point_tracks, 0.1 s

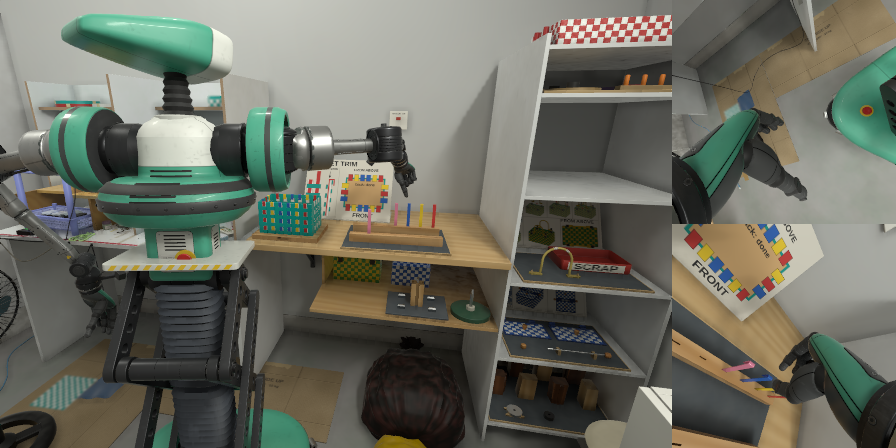R 280 -124 1408, 31 92 23, 23 -31 92, 7, tips 15 31 125, 16 62 125, 6 44 74, -10 40 66, -22 39 59. L -723 331 1083, 0 98 -22, 2 -22 -98, 96, tips 15 12 123, 21 -106 124, 4 -106 125, -13 -107 122, -28 -104 102. Base. Camera 1281, 0 -95 -30
0: (397.0, 163.1, 1.380)
1: (404.8, 192.7, 1.395)
2: (405.1, 191.2, 1.420)
3: (0.015, 0.031, 0.125)
4: (0.016, 0.062, 0.125)
5: (0.006, 0.044, 0.074)
6: (-0.010, 0.040, 0.066)
7: (-0.022, 0.039, 0.059)
10: (105.6, 291.0, 1.109)
11: (87.4, 332.3, 1.026)
12: (111.2, 329.3, 1.140)
13: (0.015, 0.012, 0.123)
14: (0.021, -0.106, 0.124)
15: (0.004, -0.106, 0.125)
16: (-0.013, -0.107, 0.122)
17: (-0.028, -0.104, 0.102)
base: (0.000, 0.000, 0.000)

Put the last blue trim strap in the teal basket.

0: (400.2, 166.8, 1.383)
1: (408.9, 196.1, 1.397)
2: (408.8, 194.7, 1.422)
4: (0.016, 0.061, 0.125)
5: (0.007, 0.044, 0.075)
7: (-0.021, 0.039, 0.059)
